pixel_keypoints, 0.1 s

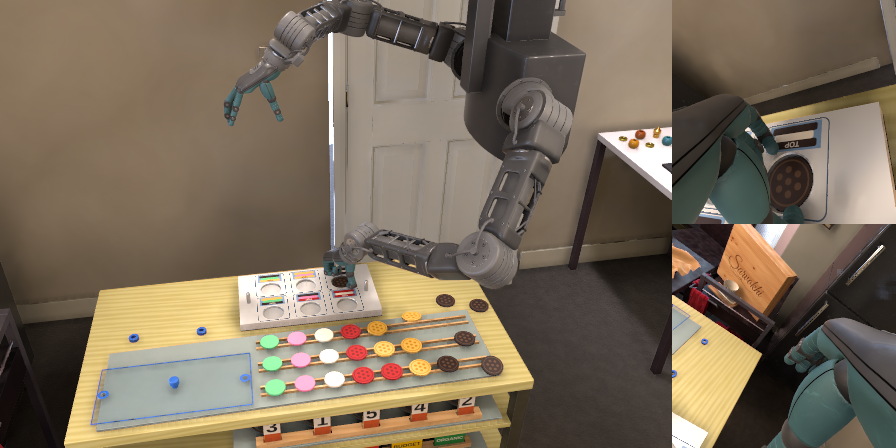R -193 -253 1524, 1 84 54, -99 9 -13, 96, tips 15 -12 123, 21 106 124, 4 106 125, -13 107 122. L 13 156 1743, 0 85 53, 63 41 -66, 36, tips 15 -12 111, 15 -82 112, 6 -43 68, -10 -41 61. Base. Camera 1095, -1 -84 -54

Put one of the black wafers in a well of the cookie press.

R415269500 L504522495511585493497568497t500501500i500500501m500500505r500500504
